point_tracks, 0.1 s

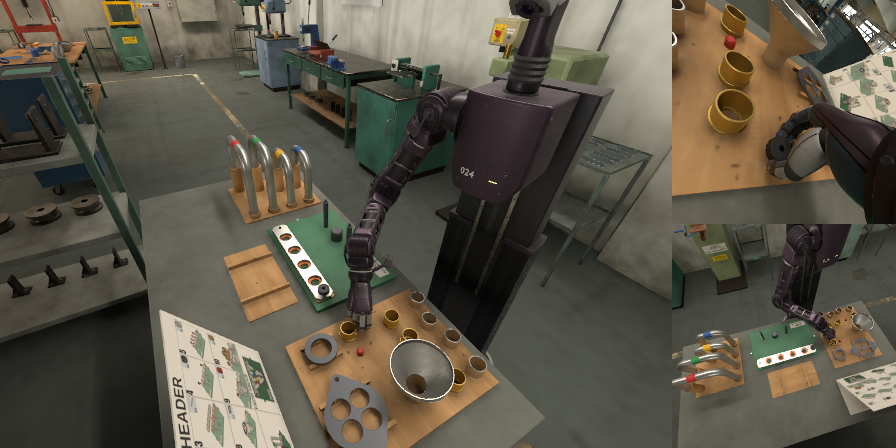R 76 261 858, 0 80 60, -2 60 -80, 30, tips 12 17 104, 20 59 105, 5 60 105, -8 34 55, -18 33 50. Base. Camera 741, 1 -80 -60
0: (365.5, 289.1, 0.786)
1: (362.4, 311.2, 0.878)
2: (363.3, 326.5, 0.838)
3: (0.012, 0.017, 0.104)
4: (0.020, 0.059, 0.105)
5: (0.005, 0.060, 0.105)
6: (-0.008, 0.034, 0.055)
7: (-0.018, 0.033, 0.050)
base: (0.000, 0.000, 0.000)

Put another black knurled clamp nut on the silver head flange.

0: (365.5, 289.1, 0.786)
1: (362.4, 311.4, 0.877)
2: (363.3, 326.1, 0.839)
3: (0.012, 0.015, 0.104)
4: (0.020, 0.055, 0.105)
5: (0.006, 0.060, 0.105)
base: (0.000, 0.000, -0.001)
